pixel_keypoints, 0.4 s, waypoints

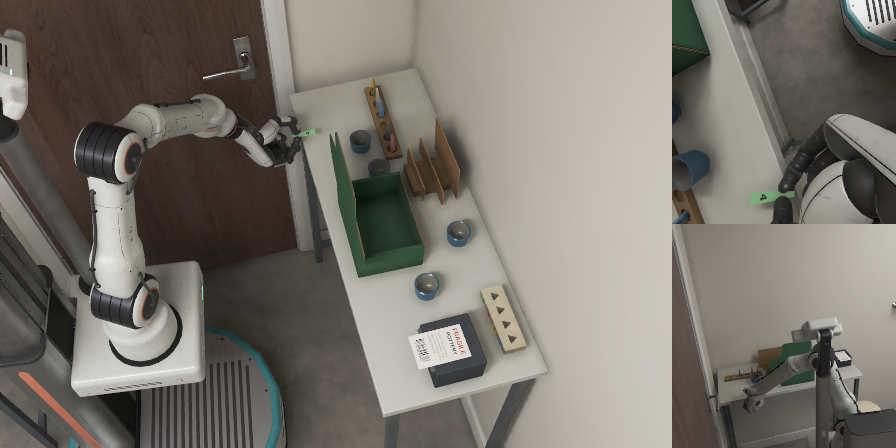R -95 -236 1961, 76 -39 52, 2 82 58, 0, tips 24 52 155, 27 77 157, 9 62 94, -14 59 84, -30 58 76. Base. Camera 1541, -4 -55 -84

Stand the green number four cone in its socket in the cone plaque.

R438362475483355471480363473t501504498i501496498m500500500r500500500l501500501 B500500500
